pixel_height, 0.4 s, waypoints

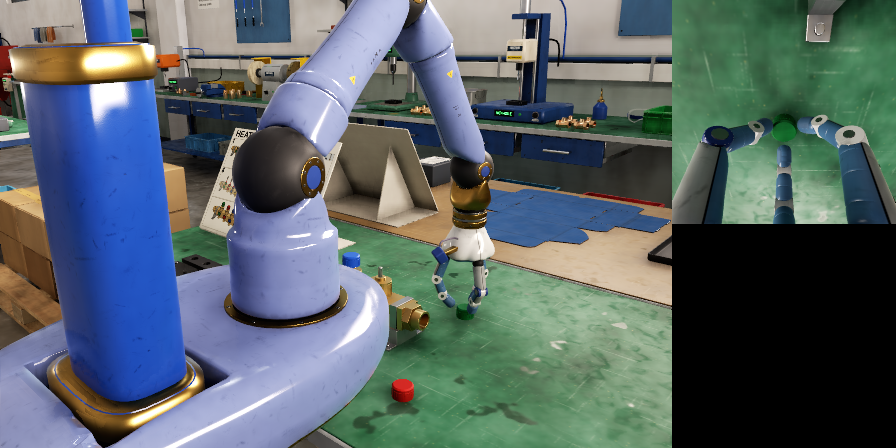R 228 475 1016, 0 100 0, -27 0 96, 33, tips 0 -23 146, 23 13 146, -21 13 147. Base. Camera 506, -1 30 95, 100 3 0

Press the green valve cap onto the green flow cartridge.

R465306019500500500480t500507498i491495498m509495497 B500500500
